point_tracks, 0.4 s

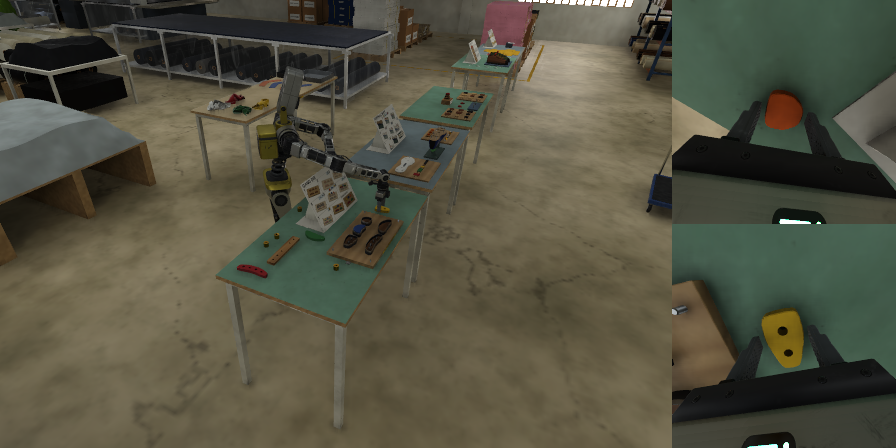R 274 -106 2531, -2 84 54, 42 -49 77, 64. L -35 -260 2765, -1 84 54, 3 54 -84, 62. Base. Camera 1313, 1 -84 -54
0: (381.5, 188.2, 2.466)
1: (377.7, 208.9, 2.499)
2: (382.3, 202.6, 2.564)
10: (329.8, 167.4, 2.700)
11: (329.9, 186.8, 2.731)
12: (329.6, 181.0, 2.799)
base: (0.000, 0.000, 0.000)

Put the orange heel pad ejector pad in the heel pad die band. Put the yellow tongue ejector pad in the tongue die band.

0: (381.4, 188.4, 2.467)
1: (378.3, 208.2, 2.509)
2: (381.7, 203.5, 2.556)
10: (329.9, 167.5, 2.700)
11: (329.9, 186.2, 2.739)
12: (329.7, 181.8, 2.792)
